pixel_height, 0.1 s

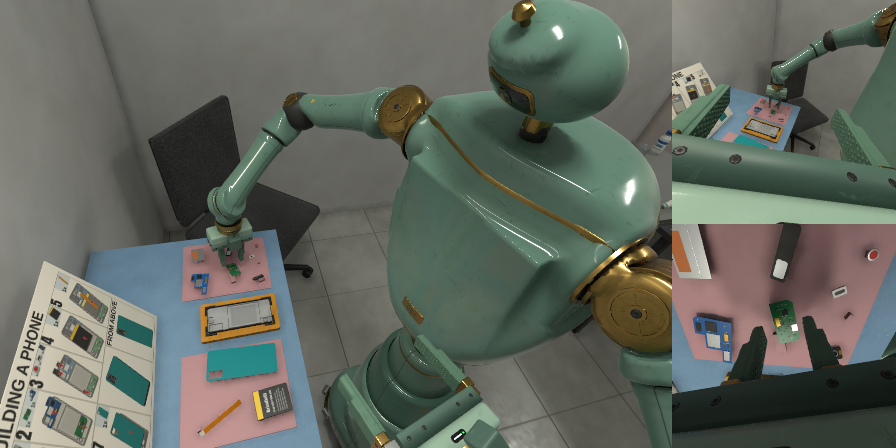R -221 854 704, -4 100 -5, 85 6 52, 40. L 103 443 211, -53 10 84, 85 10 52, 110. Base. Camera 898, 6 70 71, 100 -9 0

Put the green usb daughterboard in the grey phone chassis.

R231259038499500503497 L387365455
